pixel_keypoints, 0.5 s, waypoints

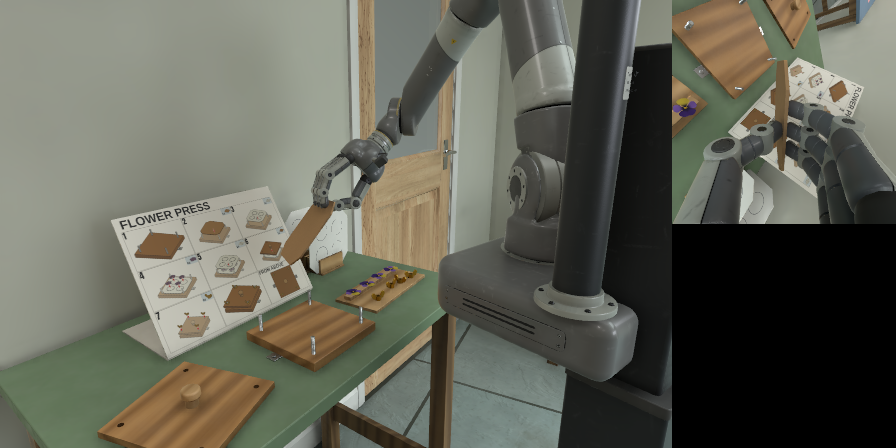R -22 -51 1023, -66 74 -10, -69 -66 -31, 0, tips 0 -12 175, 30 9 177, 0 9 177, -30 9 177. Base. Camera 1279, -3 -96 -27

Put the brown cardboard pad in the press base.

R517492460490553412487543405t500516493i500492496m500492496r500492496 B500500500
